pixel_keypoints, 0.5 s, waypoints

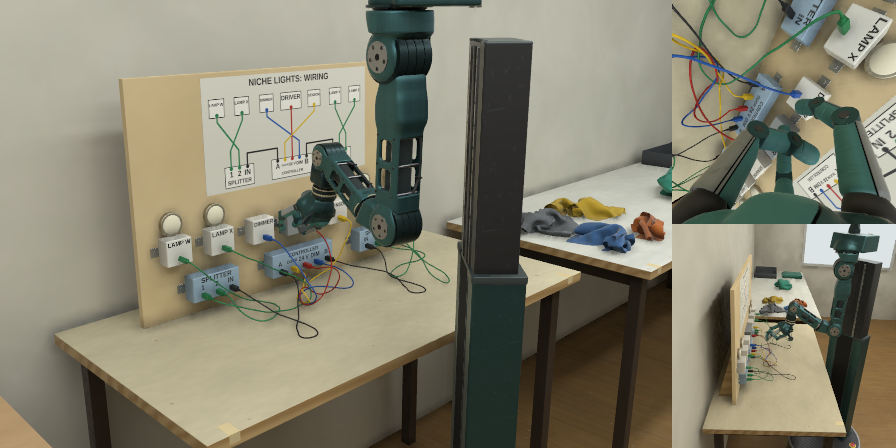R -110 13 1842, -55 47 70, -45 -86 22, 35, tips 0 29 107, 21 12 152, -21 12 152. Base. Camera 735, -1 -96 -28

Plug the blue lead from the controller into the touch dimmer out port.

R507472479482516481474491478t500500500i500500499m500500500 B500500500
